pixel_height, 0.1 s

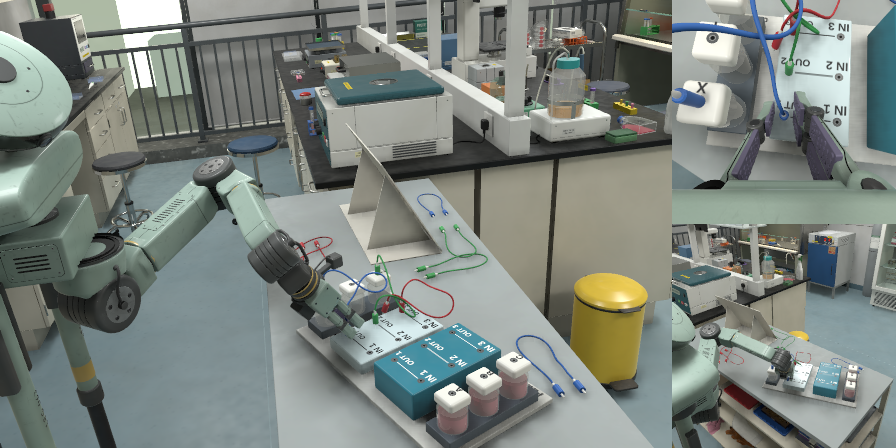R -35 680 1041, 46 81 36, 62 0 -79, 24. Base. Camera 750, -3 41 91, 100 8 0

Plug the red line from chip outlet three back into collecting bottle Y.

R345320074 B500500500
